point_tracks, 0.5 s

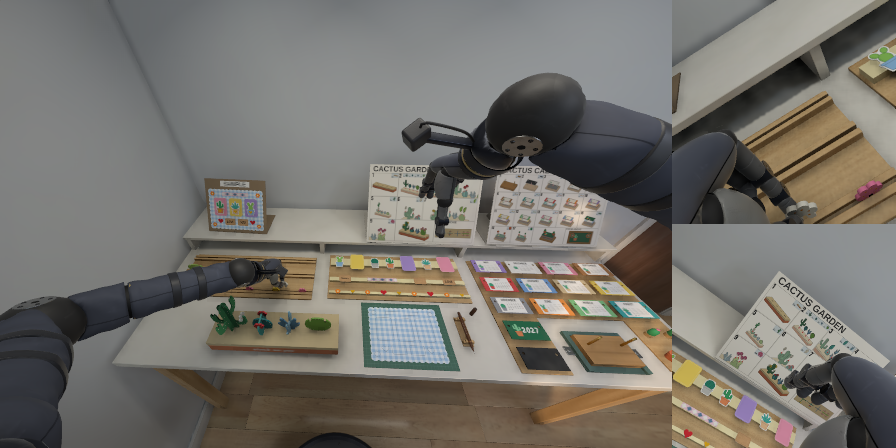R 183 -27 427, 0 75 66, 8 -66 75, 96, tips 15 -12 123, 21 106 124, 4 106 125, -13 107 122, -28 104 102. L -189 202 772, 17 76 63, -7 65 -76, 0, tips 15 -39 123, 16 -54 125, 6 -44 68, -10 -40 60, -21 -40 55. Base. Head 5 41. Camera 729, 0 -75 -66
0: (453.1, 147.6, 0.348)
1: (439.5, 229.5, 0.384)
2: (424.5, 192.1, 0.471)
3: (0.015, -0.012, 0.123)
4: (0.021, 0.106, 0.124)
5: (0.004, 0.106, 0.125)
6: (-0.013, 0.107, 0.122)
7: (-0.028, 0.104, 0.102)
10: (267.4, 258.9, 0.696)
11: (279.3, 284.2, 0.765)
12: (280.8, 279.3, 0.780)
13: (0.015, -0.039, 0.123)
14: (0.016, -0.054, 0.125)
15: (0.006, -0.044, 0.068)
16: (-0.010, -0.040, 0.060)
17: (-0.021, -0.040, 0.055)
base: (0.000, 0.000, 0.000)
head: (0.080, 0.719)

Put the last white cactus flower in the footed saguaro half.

0: (452.9, 147.8, 0.348)
1: (439.3, 229.7, 0.384)
2: (424.4, 192.2, 0.471)
10: (249.7, 249.5, 0.665)
11: (261.9, 278.2, 0.729)
12: (265.8, 273.6, 0.743)
13: (0.015, -0.042, 0.122)
14: (0.016, -0.052, 0.124)
15: (0.006, -0.044, 0.067)
16: (-0.010, -0.041, 0.060)
base: (0.000, 0.000, -0.001)
head: (0.082, 0.721)
